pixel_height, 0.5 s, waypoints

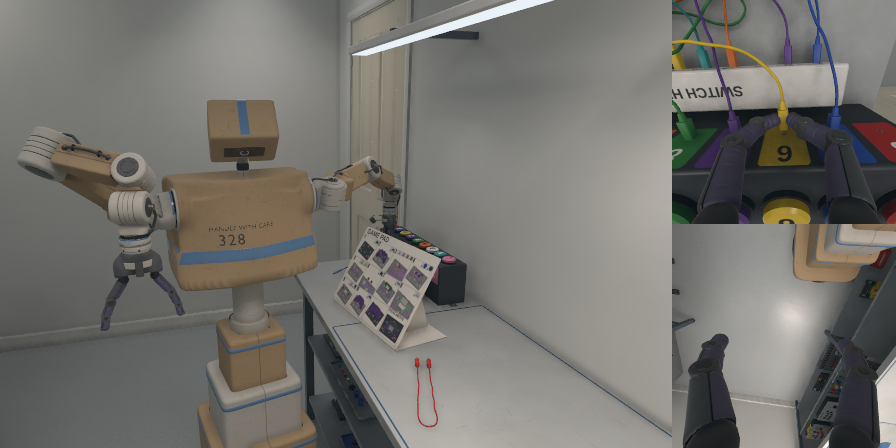R -407 429 881, 0 100 0, 89 0 46, 126, tips 0 -74 146, 0 74 147. L 225 593 1887, 0 100 0, -29 0 96, 3, tips 0 10 144, 0 -10 145. Base. Camera 699, 0 25 97, 100 0 0

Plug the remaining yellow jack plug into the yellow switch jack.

R143316270500500500500 L390245107500500500497t500465475i500549456 B499500500
